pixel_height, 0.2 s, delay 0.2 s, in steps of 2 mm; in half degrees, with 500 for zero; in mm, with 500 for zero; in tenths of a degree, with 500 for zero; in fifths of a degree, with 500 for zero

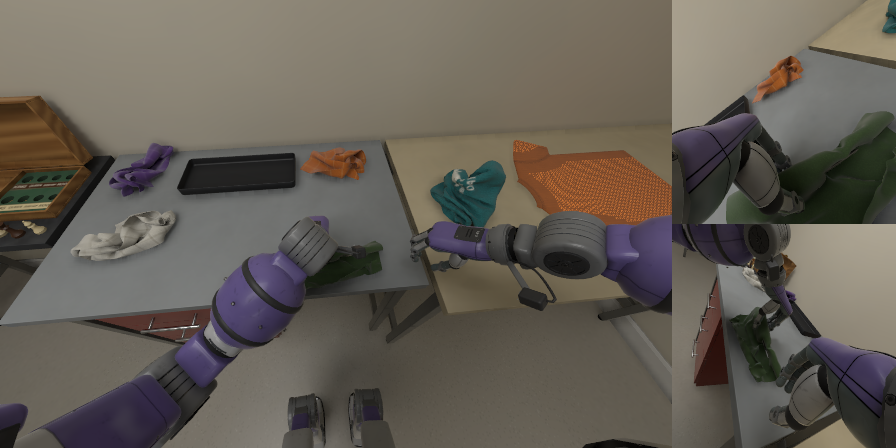R 195 439 212, -11 99 8, -81 -13 57, 27, tips 15 26 125, 23 68 125, 7 68 126, -10 40 66. L -35 494 275, 0 100 0, 8 0 -100, 25, tips 16 -11 125, 22 -51 126, 3 -50 127, -13 -48 122. Base. Head -5 55. Camera 1342, 0 82 57, 100 0 0

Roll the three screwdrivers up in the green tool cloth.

R426260451500500500499t500500500m500500500r500500500 L321247424500500500485t500476497i499509497m501507497r500502499
